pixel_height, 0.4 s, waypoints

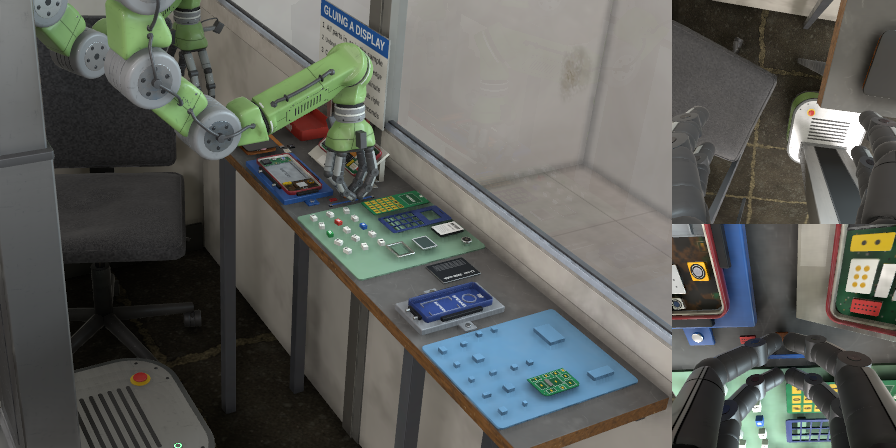R 76 941 1790, 7 99 -14, 88 0 47, 0, tips 18 -9 146, 18 8 146, -18 8 146, -18 -8 146. L -294 883 2172, 0 100 0, 57 0 -82, 126, tips 18 74 147, 18 -74 147, -18 -74 147, -18 74 147. Base. Camera 961, 2 49 87, 100 -5 0

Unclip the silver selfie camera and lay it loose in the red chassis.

R350186030500500500507t500497500i500503501m500503500r500497500 L188083078500501500500 B500500500
